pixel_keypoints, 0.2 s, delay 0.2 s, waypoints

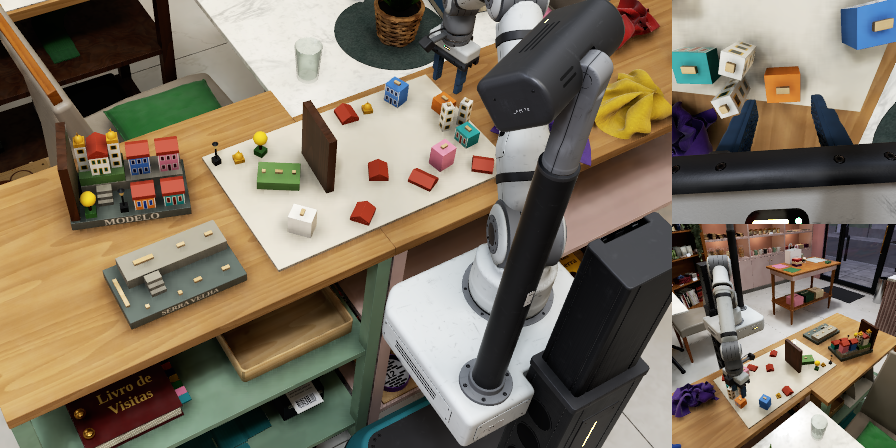R 251 -321 2043, -4 64 76, -68 -58 45, 52. Base. Camera 1437, 5 -64 -76

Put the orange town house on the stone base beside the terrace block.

R616235509 B500500500
